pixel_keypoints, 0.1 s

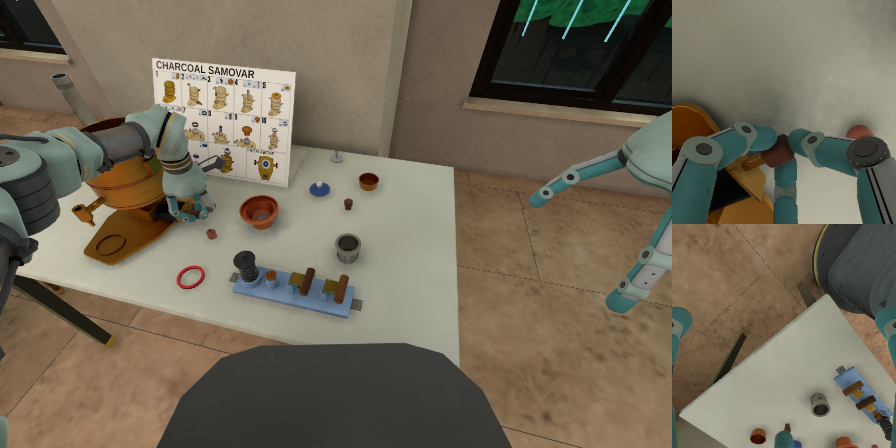R 305 17 335, 0 67 74, -100 7 -6, 142, tips 0 -82 147, 71 41 147, -71 41 147. L -348 -26 756, -7 65 75, 96 26 -13, 12, tips 0 12 144, 13 -7 145, -14 -6 145. Base. Camera 571, 0 -67 -74

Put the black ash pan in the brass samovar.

R862383501 L347430496363484500355481497t500499500i476504486m526504485 B500500500
